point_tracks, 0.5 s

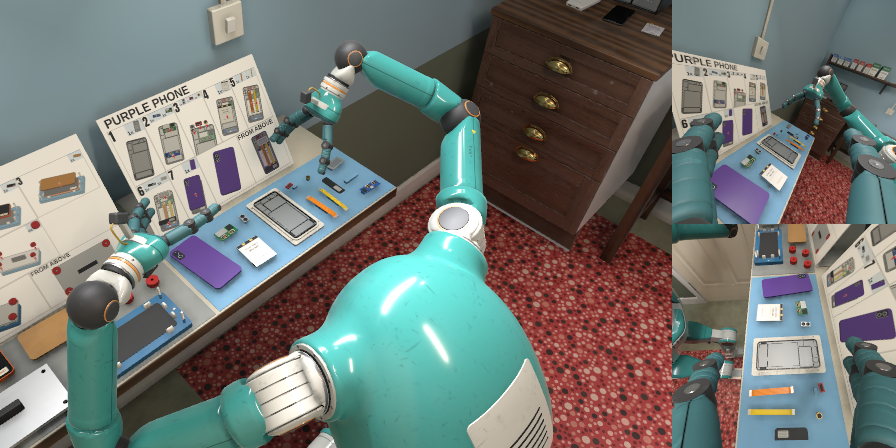R -82 -162 1249, -49 85 21, -71 -52 46, 126, tips 0 -75 146, 12 74 147, -12 74 147. L -281 -25 985, 33 -62 71, 91 3 -40, 126, tips 0 75 145, 12 -74 147, -12 -74 147. Base. Camera 967, 4 -70 -72
0: (324.4, 103.4, 1.224)
1: (321.4, 166.4, 1.215)
2: (277.1, 136.3, 1.283)
3: (0.000, -0.075, 0.146)
4: (0.012, 0.074, 0.147)
5: (-0.012, 0.074, 0.147)
10: (137.5, 253.2, 0.900)
11: (211.0, 209.6, 0.956)
12: (145.3, 208.2, 1.015)
13: (0.000, 0.075, 0.145)
14: (0.012, -0.074, 0.147)
15: (-0.012, -0.074, 0.147)
base: (0.000, 0.000, 0.000)

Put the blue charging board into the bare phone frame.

0: (331.6, 97.5, 1.219)
1: (327.5, 159.0, 1.224)
2: (289.8, 133.7, 1.283)
3: (0.000, -0.061, 0.146)
4: (0.012, 0.059, 0.147)
5: (-0.012, 0.059, 0.147)
10: (135.7, 253.7, 0.898)
11: (209.4, 210.0, 0.953)
12: (143.7, 208.6, 1.013)
